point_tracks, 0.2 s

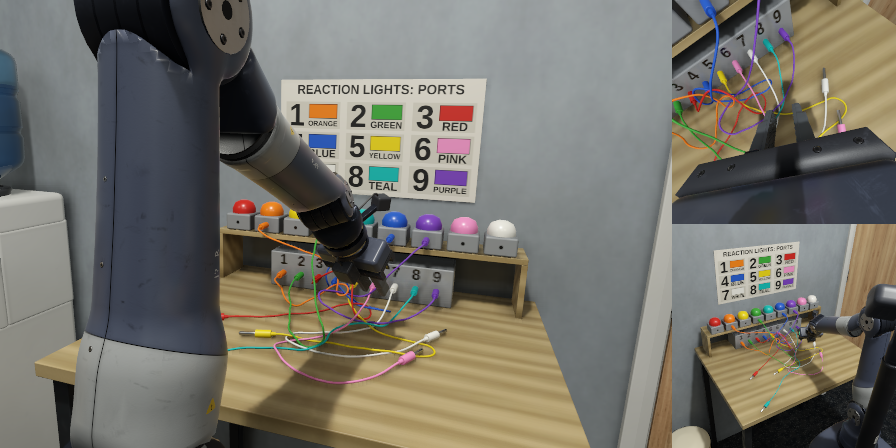R 66 108 769, 37 62 69, 81 14 -57, 26. Base. Camera 1175, 3 -98 -20
0: (349.0, 244.2, 0.687)
1: (361.9, 281.8, 0.782)
2: (384.4, 287.7, 0.756)
base: (0.000, 0.000, 0.000)

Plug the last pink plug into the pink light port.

0: (360.8, 267.7, 0.655)
1: (376.8, 304.9, 0.748)
2: (399.8, 312.3, 0.720)
